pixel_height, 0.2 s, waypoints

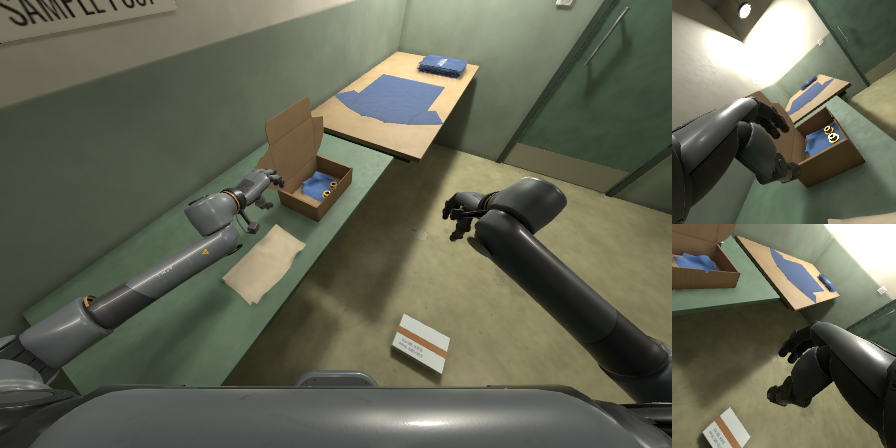R 295 451 347, 0 100 2, 14 -2 99, 50, tips 17 14 124, 27 80 125, 6 80 124, -16 80 121. L -187 475 485, 18 84 51, -35 54 -77, 52, tips 16 -13 123, 27 -81 124, 6 -81 124, -16 -81 121. Base. Head 0 52. Camera 687, 0 79 61, 100 0 0

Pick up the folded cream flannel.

R451225235500500500499t500499500i500500500m500500500r500500500 L270208173482502509500t500500500i500500500m500501500r500500500 B500500500
